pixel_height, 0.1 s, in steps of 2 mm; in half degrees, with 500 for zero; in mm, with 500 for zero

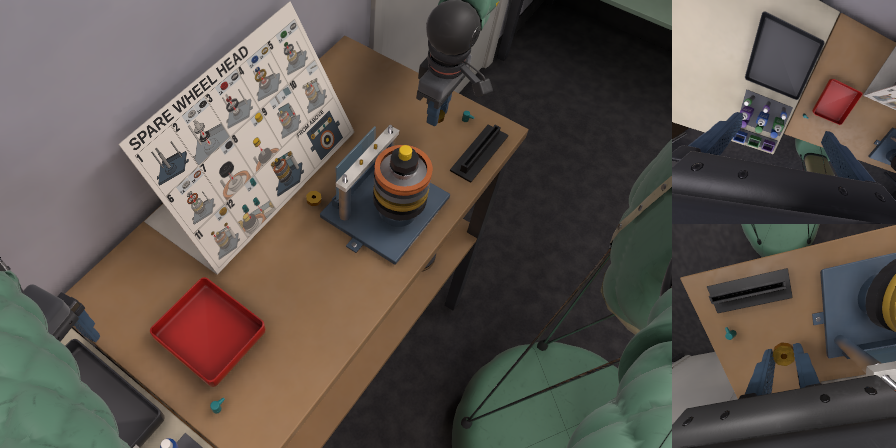R 186 938 847, 0 100 0, -58 0 -81, 27. L -332 718 251, 0 100 0, 47 0 88, 110. Camera 1903, -1 84 54, 100 1 0

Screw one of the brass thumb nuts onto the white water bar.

R421108501500462500474 L054374592500500500500
